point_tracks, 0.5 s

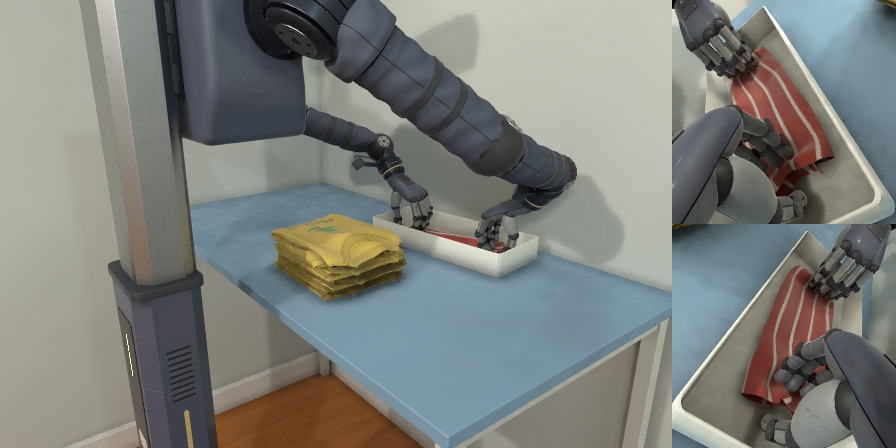R 355 60 1156, 0 94 33, -67 -24 70, 33, tips 15 24 124, 21 72 125, 4 72 125, -13 71 122, -28 74 109. L 183 8 1333, 5 96 28, -67 -17 72, 32, tips 15 -24 124, 21 -71 125, 4 -71 125, -13 -71 122, -28 -73 109. Base. Camera 442, -2 -95 -30
0: (500.5, 198.2, 1.116)
1: (505.4, 253.5, 1.137)
2: (484.4, 246.8, 1.174)
3: (0.015, 0.024, 0.124)
4: (0.021, 0.072, 0.125)
5: (0.004, 0.072, 0.125)
6: (-0.013, 0.071, 0.122)
7: (-0.028, 0.074, 0.109)
10: (406.1, 180.0, 1.300)
11: (398.9, 224.3, 1.352)
12: (414.6, 227.9, 1.314)
13: (0.015, -0.024, 0.124)
14: (0.021, -0.071, 0.125)
15: (0.004, -0.071, 0.125)
16: (-0.013, -0.071, 0.122)
17: (-0.028, -0.073, 0.109)
base: (0.000, 0.000, 0.000)

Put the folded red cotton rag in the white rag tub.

0: (501.9, 198.3, 1.114)
1: (503.9, 252.6, 1.140)
2: (490.2, 248.5, 1.164)
3: (0.016, 0.040, 0.122)
4: (0.021, 0.061, 0.124)
5: (0.004, 0.066, 0.124)
6: (-0.013, 0.064, 0.122)
7: (-0.028, 0.065, 0.109)
10: (405.4, 179.9, 1.303)
11: (398.6, 224.1, 1.353)
12: (411.1, 227.4, 1.323)
13: (0.015, -0.031, 0.123)
14: (0.021, -0.065, 0.126)
15: (0.004, -0.067, 0.126)
16: (-0.013, -0.062, 0.122)
17: (-0.028, -0.065, 0.109)
